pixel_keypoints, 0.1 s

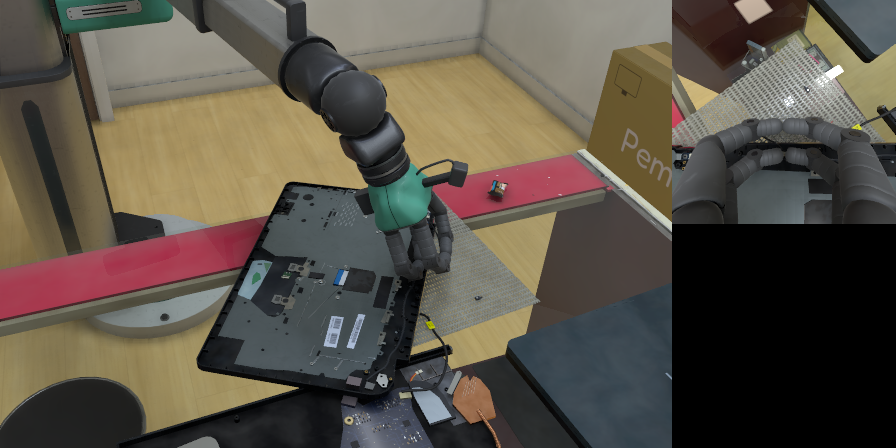R 128 52 875, 44 76 48, -22 60 -77, 0, tips 18 -8 130, 18 7 130, -18 9 131, -18 -9 131. Camera 602, 0 -79 -62

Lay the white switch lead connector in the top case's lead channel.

R561450500599547505596570495t500494501i500507501m500505500r500495500
